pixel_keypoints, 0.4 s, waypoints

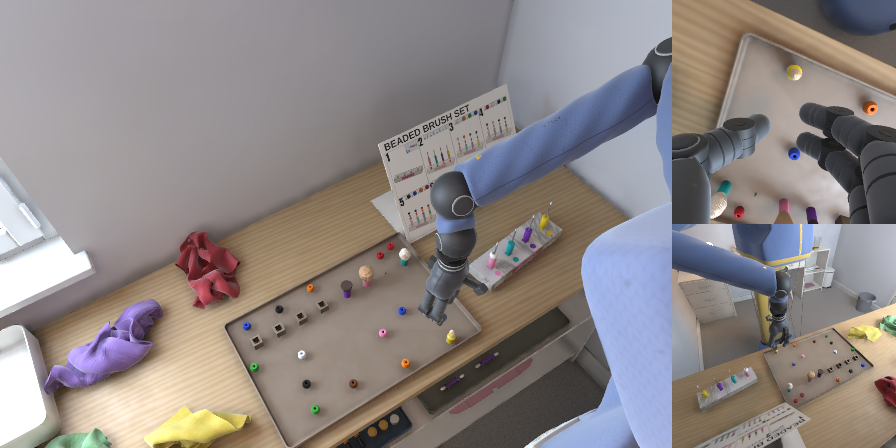R 248 187 1285, 6 61 79, -65 63 -43, 25, tips 0 -24 177, 15 23 178, -15 23 178. Base. Camera 1258, -6 -61 -79

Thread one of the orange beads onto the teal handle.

R580634480586667477568677485t500501500i500500500m500499500 B500500500
